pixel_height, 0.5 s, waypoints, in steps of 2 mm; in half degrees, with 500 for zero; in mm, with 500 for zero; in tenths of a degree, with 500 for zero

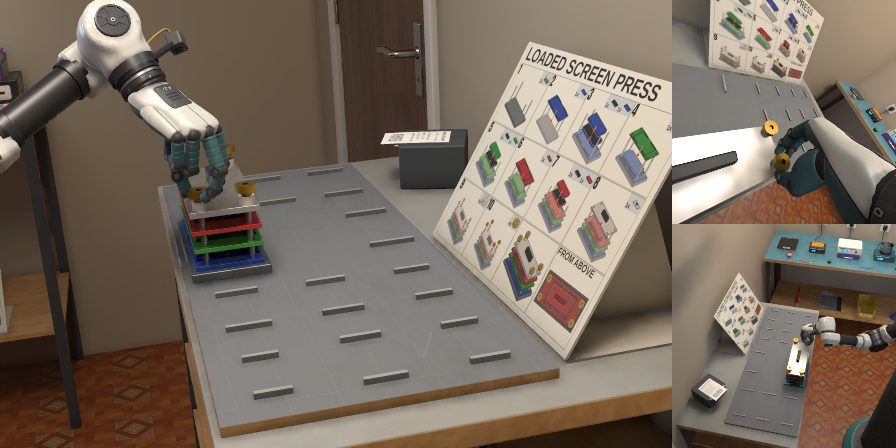R -196 334 1174, 0 100 1, 84 0 -54, 17, tips 10 31 123, 25 61 125, 6 65 125, -10 43 56, -22 42 51. Base. Camera 1327, -2 32 95, 100 7 0

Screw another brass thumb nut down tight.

R198188497500532500485t513524491i497490497m500485494r500500500l500500500 B500500500
